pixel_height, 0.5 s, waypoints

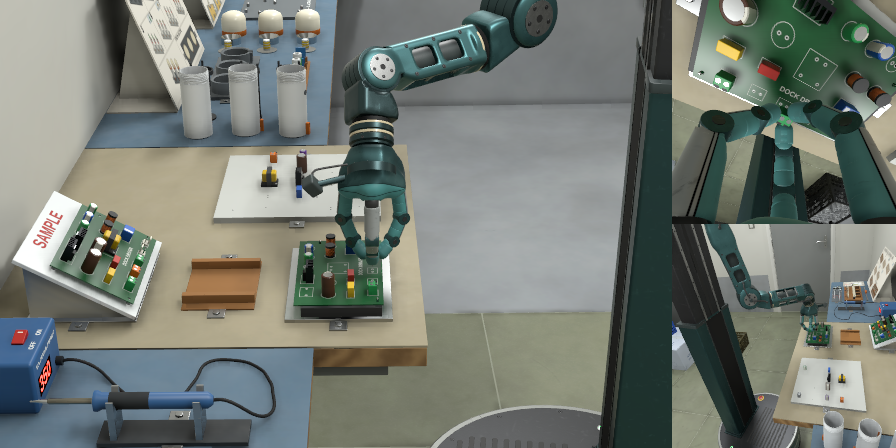R 35 707 1387, 0 100 1, 3 -1 100, 10, tips 0 -13 151, 11 7 153, -12 7 152. Base. Camera 749, -1 43 90, 100 2 0

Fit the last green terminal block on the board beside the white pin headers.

R371252039499500500490t500508496i486491492m514493492 B500500500
